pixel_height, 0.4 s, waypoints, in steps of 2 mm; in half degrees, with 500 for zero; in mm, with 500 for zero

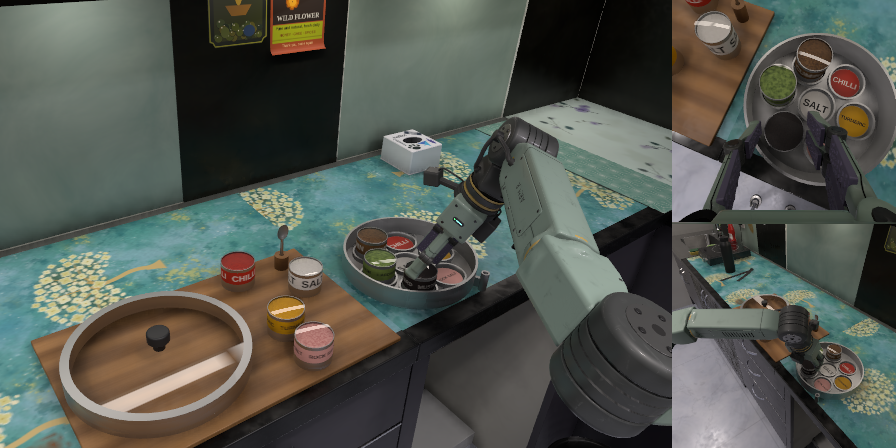R 180 531 793, -38 90 22, 50 0 86, 57. Camera 1440, 4 51 86, 100 -7 0

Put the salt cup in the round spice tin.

R394243468500497500507
